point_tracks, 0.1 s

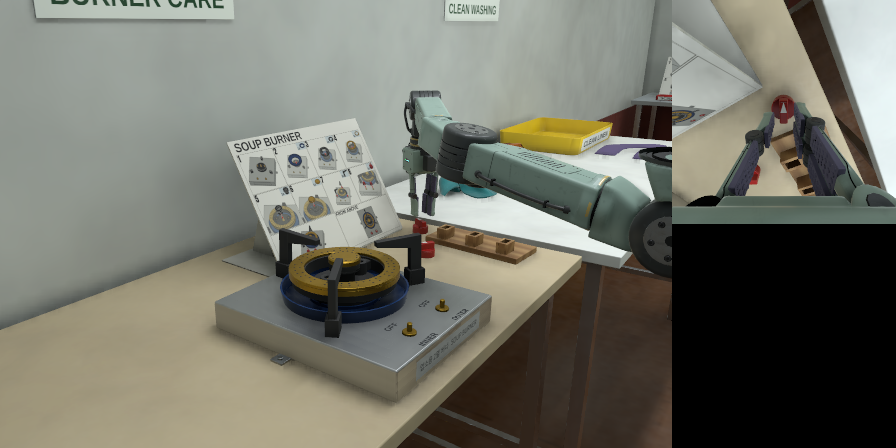R 208 -40 1464, 1 95 30, 93 -12 35, 25. Base. Camera 479, -1 -95 -31
0: (422.1, 158.0, 1.428)
1: (412.5, 207.7, 1.456)
2: (428.6, 205.6, 1.472)
base: (0.000, 0.000, 0.000)

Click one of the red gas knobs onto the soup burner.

0: (422.0, 159.3, 1.428)
1: (412.4, 208.9, 1.458)
2: (428.4, 206.8, 1.473)
